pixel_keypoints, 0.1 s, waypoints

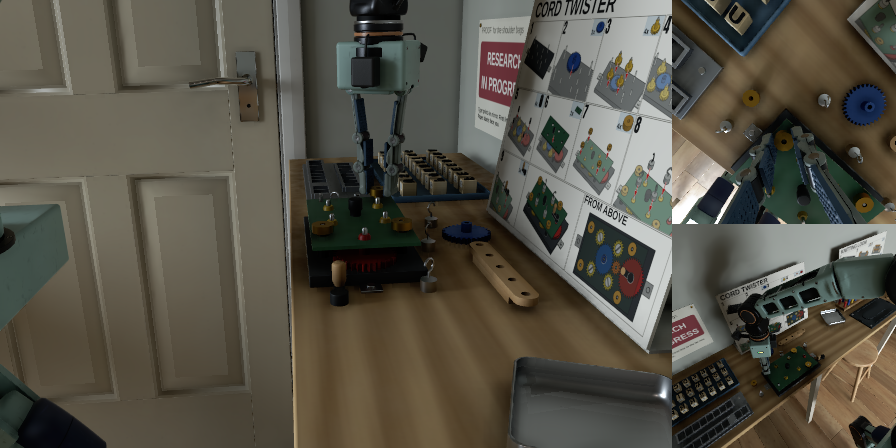R 59 -62 828, 2 95 31, 89 12 -45, 22. Base. Camera 261, -2 -95 -30

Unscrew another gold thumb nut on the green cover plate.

R541300499530434480551430518 B500500500
